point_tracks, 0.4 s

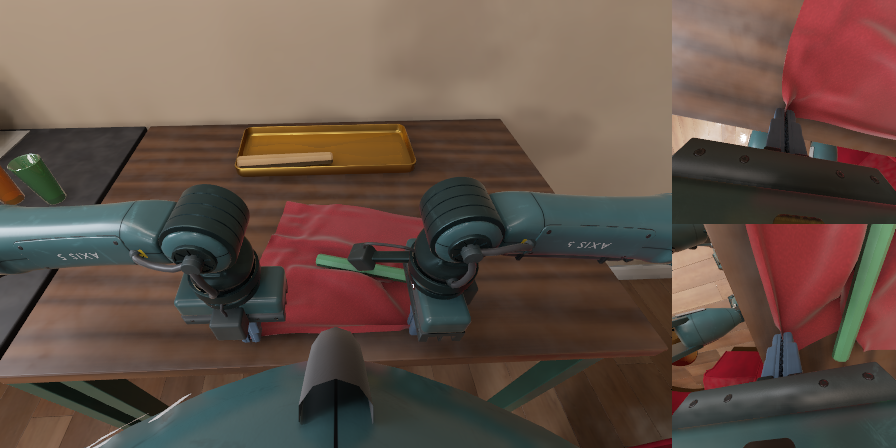R 112 137 443, 0 68 74, -3 -74 68, 2. L -115 145 432, -1 68 74, 100 -2 4, 2. Base. Head 0 48. Camera 436, 0 -67 -74
0: (435.9, 273.9, 0.354)
1: (417.8, 330.2, 0.435)
2: (414.6, 315.1, 0.450)
10: (229.8, 282.6, 0.344)
11: (258.4, 330.2, 0.433)
12: (241.7, 330.7, 0.432)
base: (0.000, 0.000, 0.000)
head: (0.000, 0.837)

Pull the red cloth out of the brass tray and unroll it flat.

0: (466.8, 260.8, 0.348)
1: (442.5, 319.8, 0.430)
2: (438.2, 303.7, 0.446)
10: (258.3, 267.8, 0.338)
11: (281.7, 318.4, 0.428)
12: (262.7, 318.9, 0.427)
